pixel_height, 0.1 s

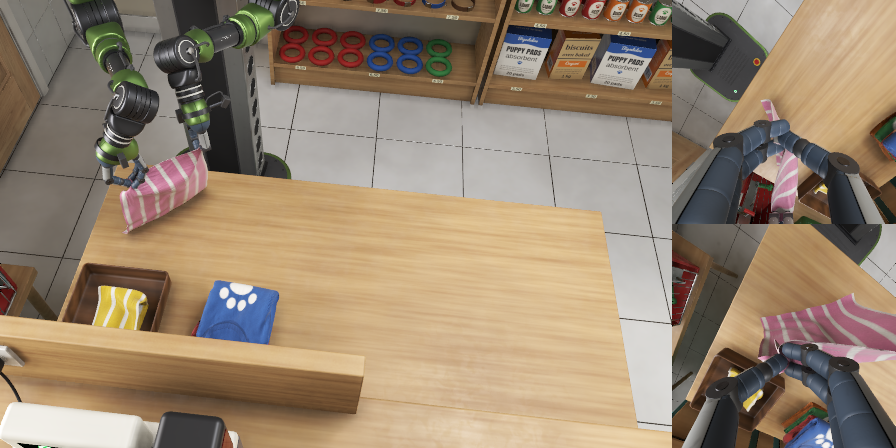R -443 1158 883, 0 100 1, 84 0 53, 0, tips 0 -5 142, 12 7 144, -12 7 144. L -281 1132 977, 0 100 0, 44 0 -90, 0, tips 0 2 141, 12 -3 144, -12 -5 144. Base. Camera 1356, 3 83 56, 100 -4 0

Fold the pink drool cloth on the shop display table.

R130183194t500512494i500489495m500489495 L202147219t500490495i500509496m500511495 B500500500
